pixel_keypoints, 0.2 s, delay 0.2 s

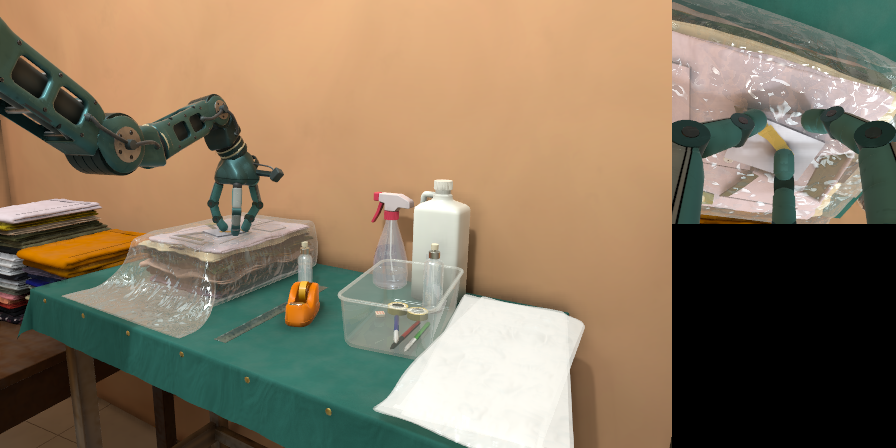R -217 4 1058, -8 98 20, -73 8 -68, 34, tips 0 -25 153, 22 13 153, -22 13 153. Camera 351, 0 -98 -21

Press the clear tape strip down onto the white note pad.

R401424502410506502386509498t500498500i503502500m494504502
